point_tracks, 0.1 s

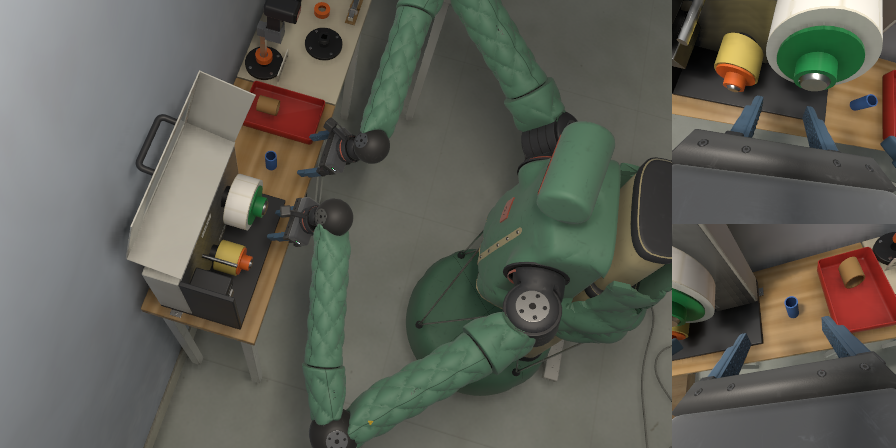R -71 -180 1824, -76 5 65, 27 -88 38, 100. L -148 3 1750, -69 8 72, 28 -88 37, 57. Base. Camera 1768, 6 -37 -93
0: (343.0, 148.9, 1.746)
1: (301.3, 173.8, 1.801)
2: (314.5, 135.1, 1.847)
10: (307.8, 219.9, 1.663)
11: (280.9, 210.7, 1.764)
12: (271.3, 237.8, 1.735)
base: (0.000, 0.000, 0.000)

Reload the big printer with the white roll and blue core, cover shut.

0: (342.6, 149.2, 1.746)
1: (300.9, 174.1, 1.801)
2: (314.1, 135.4, 1.847)
10: (303.3, 240.4, 1.679)
11: (277.0, 230.2, 1.779)
12: (267.5, 257.4, 1.751)
